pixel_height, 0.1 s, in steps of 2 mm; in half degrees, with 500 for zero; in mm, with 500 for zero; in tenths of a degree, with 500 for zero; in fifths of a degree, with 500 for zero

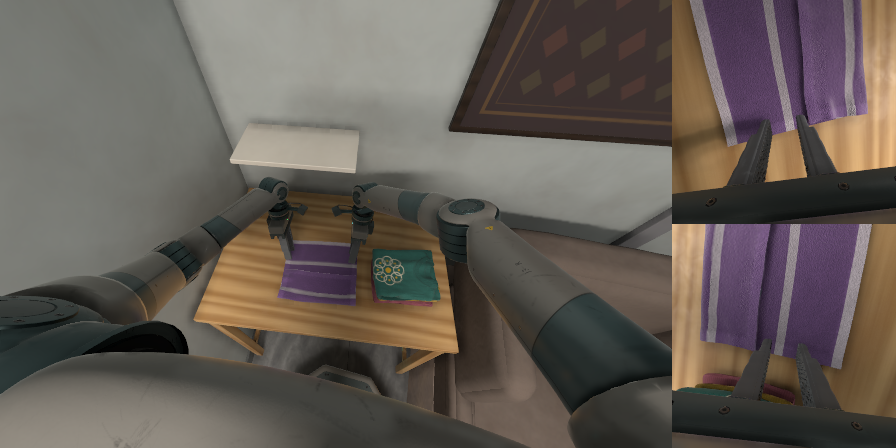R 60 820 443, -12 96 -27, 9 28 96, 34. L -169 821 460, 8 95 -29, -8 -28 -96, 34. Base. Head 14 54. Camera 870, 0 81 58, 100 0 0

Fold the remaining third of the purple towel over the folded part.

R352247026512498496500 L289244025512500501500 B500500500 E501500
